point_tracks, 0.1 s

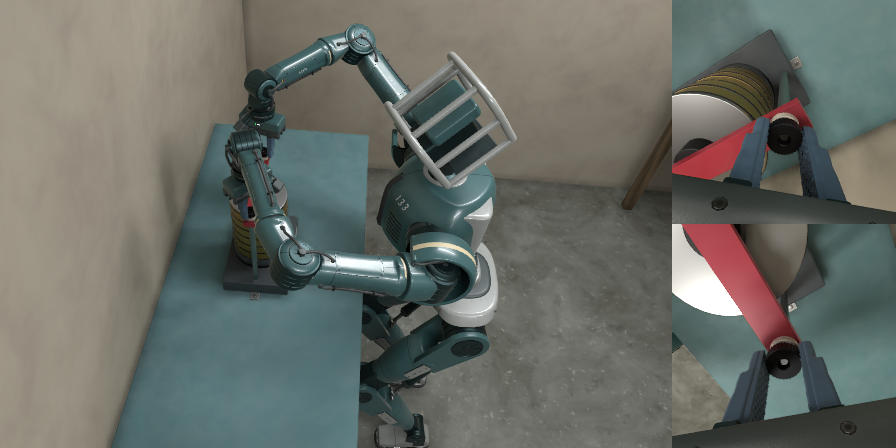R -193 -196 1577, -5 67 74, -94 -28 20, 27. L -208 -32 1427, -5 67 74, -73 48 -49, 26. Base. Camera 1353, 5 -67 -74
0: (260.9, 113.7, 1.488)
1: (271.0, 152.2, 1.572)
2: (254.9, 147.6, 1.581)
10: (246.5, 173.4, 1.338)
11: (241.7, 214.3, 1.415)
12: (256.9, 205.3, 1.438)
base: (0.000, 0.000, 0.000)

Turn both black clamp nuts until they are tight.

0: (260.8, 113.6, 1.488)
1: (273.5, 152.9, 1.570)
2: (252.2, 146.8, 1.583)
10: (246.4, 174.1, 1.338)
11: (239.9, 215.9, 1.413)
12: (258.4, 204.9, 1.441)
